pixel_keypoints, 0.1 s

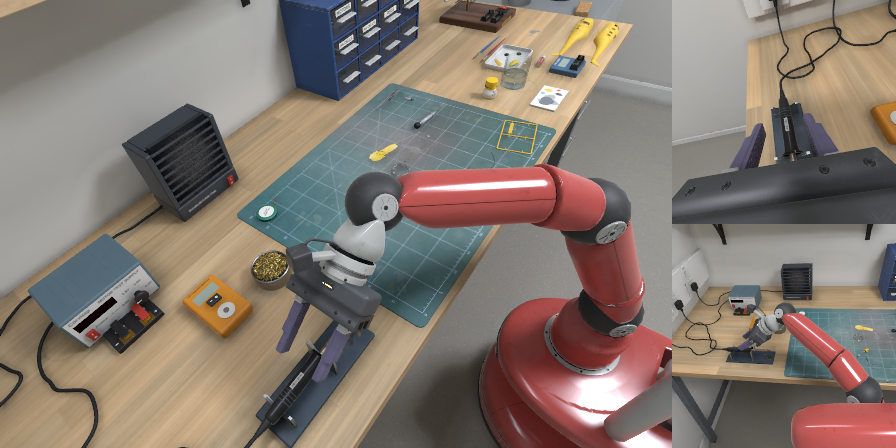R -43 175 516, -42 90 10, -78 -41 47, 54. Camera 587, -11 -65 -75

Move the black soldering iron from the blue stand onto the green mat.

R503581504487726504446678503
